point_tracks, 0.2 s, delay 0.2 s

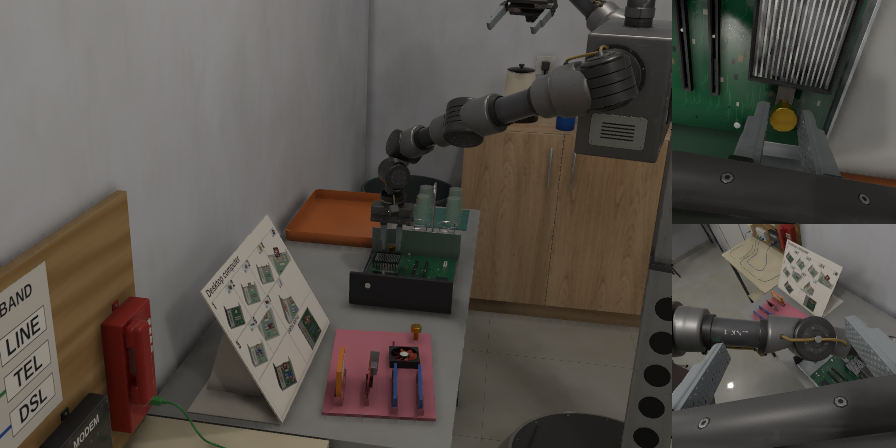R 424 -476 1913, -59 69 -42, -73 -24 64, 110. L 152 59 2204, -1 94 35, -97 -10 23, 28. Base. Camera 893, 1 -94 -35
0: (535.9, -3.5, 1.963)
1: (535.7, 27.0, 1.871)
2: (488.5, 22.6, 1.954)
10: (391.6, 203.4, 2.162)
11: (381.5, 243.4, 2.210)
12: (398.6, 245.2, 2.199)
base: (0.000, 0.000, 0.000)

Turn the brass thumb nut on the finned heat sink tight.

0: (535.9, -3.4, 1.963)
1: (535.6, 27.1, 1.871)
2: (488.4, 22.7, 1.954)
10: (391.7, 203.6, 2.161)
11: (384.0, 246.7, 2.189)
12: (396.0, 242.4, 2.219)
